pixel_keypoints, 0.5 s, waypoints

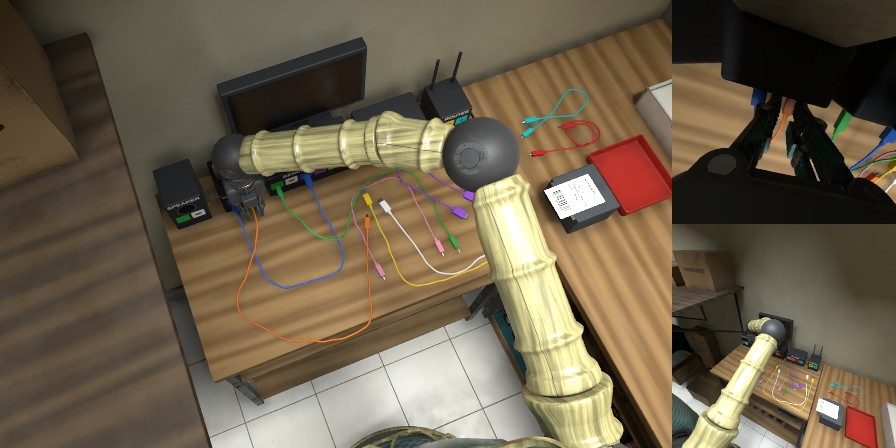R -193 -40 1379, 1 39 92, 93 -34 13, 18. Camera 1320, -1 -38 -92

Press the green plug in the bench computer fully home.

R413434481410475483429464484
